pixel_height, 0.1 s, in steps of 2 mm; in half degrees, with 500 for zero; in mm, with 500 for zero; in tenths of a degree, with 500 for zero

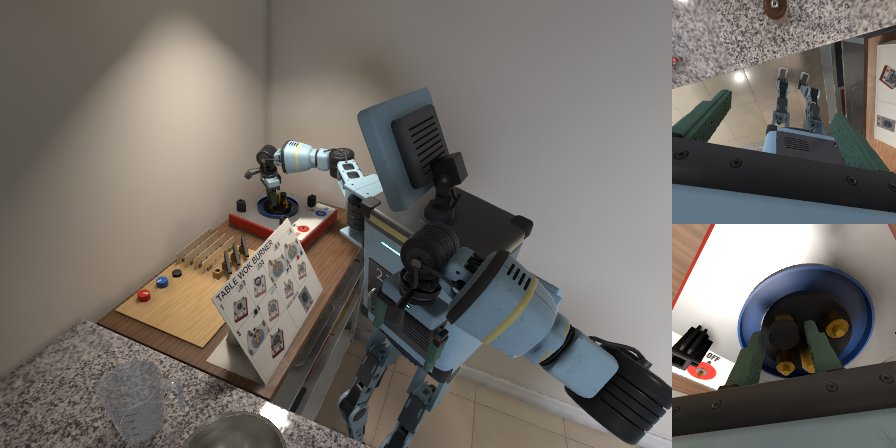R -193 815 1413, 9 99 5, -48 0 88, 45. L 177 538 463, 0 100 0, -65 0 76, 110. Base. Camera 1825, 5 54 84, 99 -10 0

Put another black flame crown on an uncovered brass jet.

R270196514501500501500 L402340643 B500500500
